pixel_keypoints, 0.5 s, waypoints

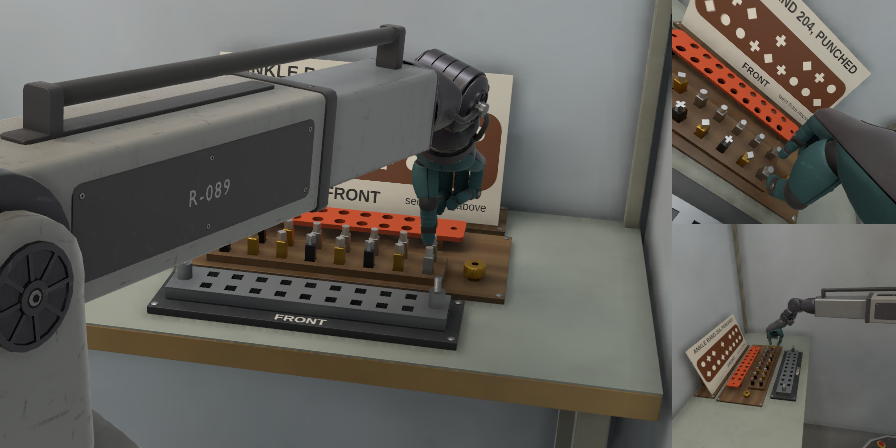R 112 2 1317, -3 91 41, 19 -39 90, 9, tips 15 27 122, 15 67 123, 6 36 87, -9 31 79, -18 32 71. Base. Camera 604, 3 -91 -41

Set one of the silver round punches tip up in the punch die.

R598407513590554514592540511t500500500i500500500m500500500r501500499l500501501
